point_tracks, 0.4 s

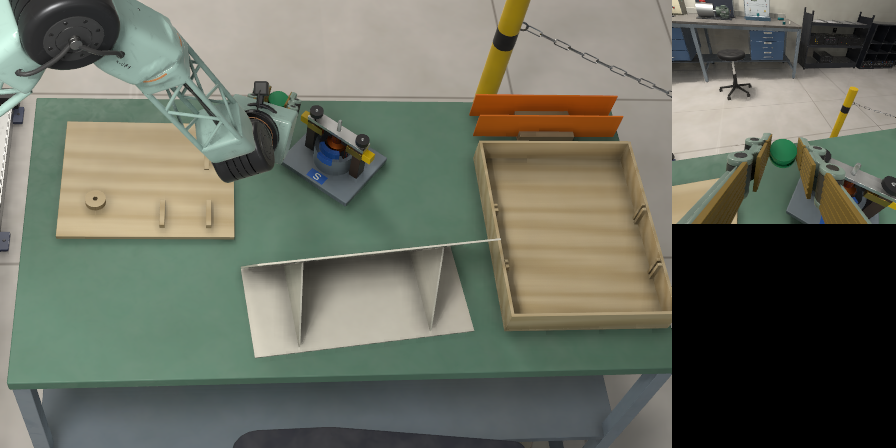R -113 -239 2014, 12 -36 92, 96 28 -1, 38. Base. Camera 1740, 10 -54 -83
0: (265.3, 115.3, 1.903)
1: (262.0, 94.5, 2.014)
2: (291.1, 102.9, 2.013)
base: (0.000, 0.000, 0.000)

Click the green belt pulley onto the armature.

0: (314.8, 119.4, 1.891)
1: (318.2, 99.9, 2.003)
2: (341.3, 108.0, 1.998)
